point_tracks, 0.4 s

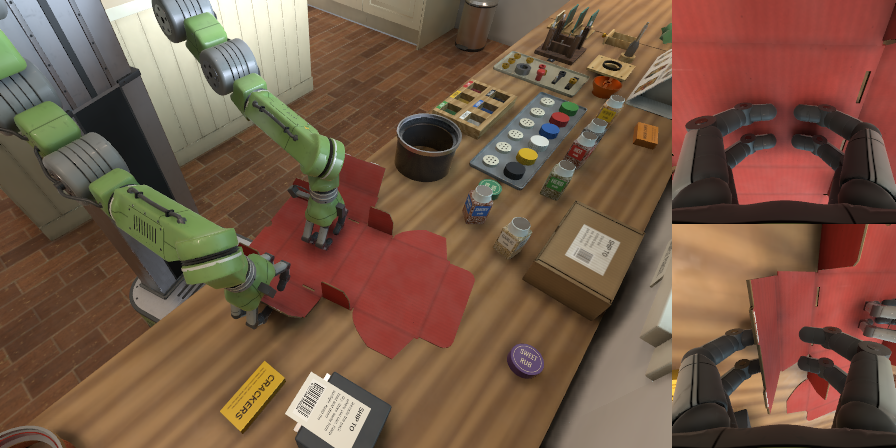R -133 141 746, 16 39 91, 45 -85 29, 30, tips 18 -23 131, 18 23 131, -18 23 131, -18 -24 131. L -24 31 921, 1 64 77, 48 -68 55, 16, tips 18 17 128, 18 -15 128, -18 -16 128, -18 16 128. Base. Camera 727, 0 -64 -77
0: (245.3, 278.6, 0.637)
1: (261.5, 305.7, 0.738)
2: (274.2, 282.8, 0.753)
3: (0.018, -0.023, 0.131)
4: (0.018, 0.023, 0.131)
5: (-0.018, 0.023, 0.131)
6: (-0.018, -0.024, 0.131)
10: (323.4, 202.5, 0.829)
11: (328.8, 230.8, 0.931)
12: (321.5, 241.0, 0.911)
13: (0.018, 0.017, 0.128)
14: (0.018, -0.015, 0.128)
15: (-0.018, -0.016, 0.128)
16: (-0.018, 0.016, 0.128)
base: (0.000, 0.000, 0.000)

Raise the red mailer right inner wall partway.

0: (262.9, 238.7, 0.639)
1: (276.6, 270.7, 0.741)
2: (288.7, 248.9, 0.755)
3: (0.018, -0.023, 0.130)
6: (-0.018, -0.022, 0.130)
10: (322.8, 204.7, 0.836)
11: (328.4, 231.7, 0.940)
12: (320.2, 243.2, 0.918)
13: (0.018, 0.019, 0.131)
14: (0.018, -0.018, 0.130)
15: (-0.018, -0.018, 0.131)
16: (-0.018, 0.019, 0.130)
